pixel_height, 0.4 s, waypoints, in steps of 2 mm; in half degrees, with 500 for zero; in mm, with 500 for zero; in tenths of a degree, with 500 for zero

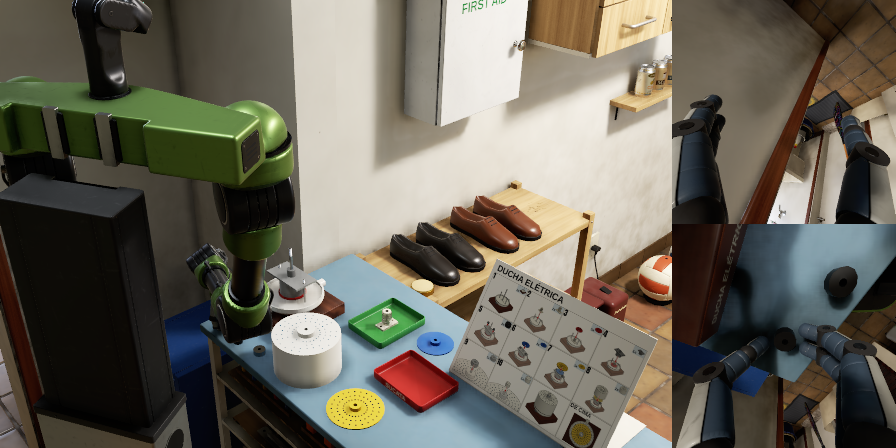R -316 1252 1705, 3 100 -3, -28 -2 -96, 32, tips 0 -25 145, 12 24 146, -12 24 146. L -855 1017 1924, -21 88 43, -37 33 -87, 126, tips 0 75 145, 12 -74 147, -12 -74 147. Base. Camera 2129, -1 49 87, 100 2 0

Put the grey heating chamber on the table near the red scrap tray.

R247271509502510501501t500500500i500501500m500501500 L035207556500500500500 B500500500
